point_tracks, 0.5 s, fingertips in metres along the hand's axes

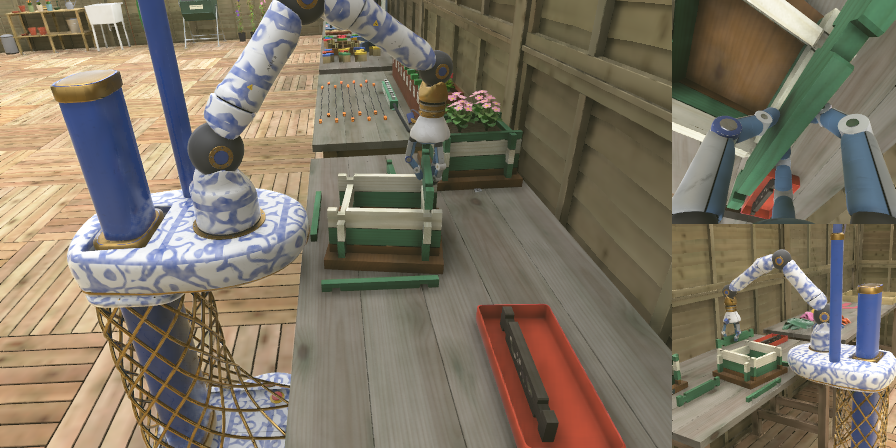R 221 -122 1154, 1 87 49, 99 5 -12, 30, tips 0 -13 147, 20 14 146, -28 15 147. Base. Camera 661, -5 -87 -49
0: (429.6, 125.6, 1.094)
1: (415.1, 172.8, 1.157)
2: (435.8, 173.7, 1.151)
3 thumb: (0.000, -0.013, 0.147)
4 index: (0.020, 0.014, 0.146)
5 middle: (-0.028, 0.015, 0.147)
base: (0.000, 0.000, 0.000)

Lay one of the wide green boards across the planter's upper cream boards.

0: (428.8, 128.0, 1.097)
1: (418.2, 175.1, 1.159)
2: (432.9, 175.6, 1.154)
3 thumb: (0.000, 0.001, 0.140)
4 index: (0.018, 0.004, 0.144)
5 middle: (-0.026, 0.008, 0.145)
